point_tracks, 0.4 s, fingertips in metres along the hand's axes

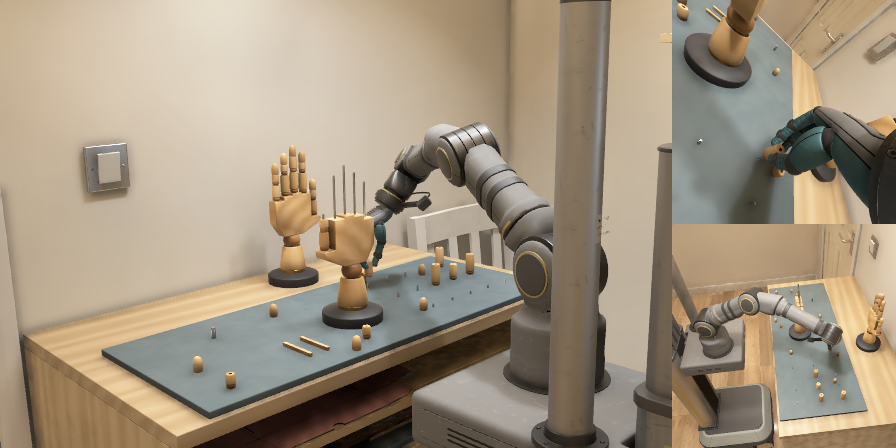R 65 77 1559, 3 98 22, -96 9 -28, 9, tips 13 27 104, 21 47 106, 5 49 105. Base. Camera 474, -3 -98 -21
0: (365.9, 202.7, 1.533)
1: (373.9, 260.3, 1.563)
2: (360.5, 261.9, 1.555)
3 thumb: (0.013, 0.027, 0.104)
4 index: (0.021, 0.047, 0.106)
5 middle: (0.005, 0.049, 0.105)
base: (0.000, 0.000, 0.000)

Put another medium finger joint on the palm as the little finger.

0: (364.5, 163.6, 1.482)
1: (371.2, 224.5, 1.507)
2: (360.9, 224.8, 1.508)
3 thumb: (0.014, 0.036, 0.101)
4 index: (0.019, 0.041, 0.104)
5 middle: (0.005, 0.043, 0.103)
